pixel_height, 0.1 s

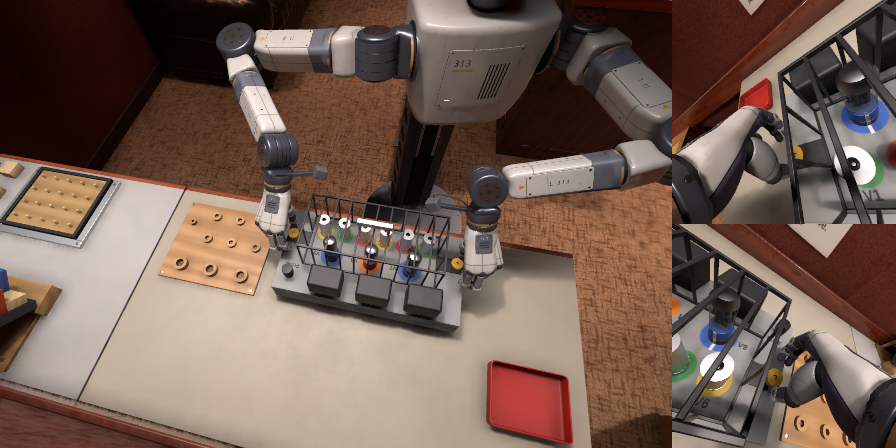R -151 772 386, 9 100 -3, -31 0 -95, 40, tips 17 17 125, 24 73 126, 6 72 125, -10 40 66, -21 39 60. L 263 774 289, 3 100 3, -3 -2 100, 39, tips 12 -18 124, 24 -72 125, 6 -73 125, -10 -40 66, -21 -39 60. Base. Camera 854, -4 88 47, 100 4 0

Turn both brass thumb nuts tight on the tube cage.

R288235082500498500485t503506499i500499500m500500500r500500500l500500500 L463271083500500500485t505488498m500500500l500500500 B500500500
